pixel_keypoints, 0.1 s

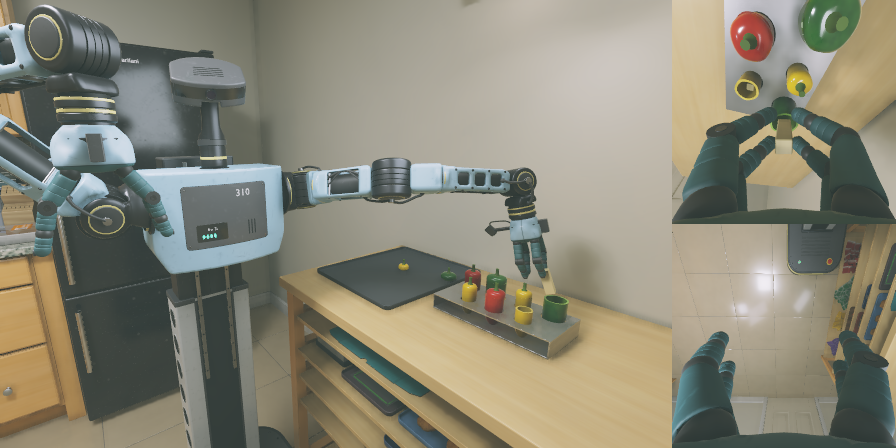R -294 11 449, 1 97 23, 80 -15 58, 112, tips 19 -66 131, 19 66 131, -19 66 131, -19 -66 131. L 486 114 854, 24 97 6, 59 -19 78, 14, tips 18 15 131, 19 -15 131, -19 -16 131, -19 16 131. Base. Camera 1330, -1 -97 -23

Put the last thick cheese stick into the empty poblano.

R256368500 L691502493700570500698577493t500500500i500500500m500514494r500486494
